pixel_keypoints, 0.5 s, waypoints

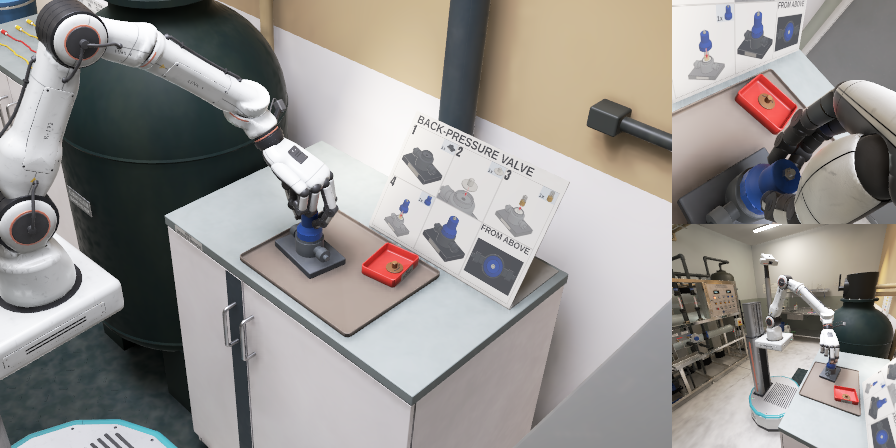R -61 -20 1856, -1 80 60, 89 27 -35, 27, tips 21 44 176, 34 92 177, 9 92 178, -14 57 86, -30 58 77. Camera 2055, 2 -81 -59

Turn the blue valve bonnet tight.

R472418501473479503473491497t504536486i497482494m499481492r500502494l500501496
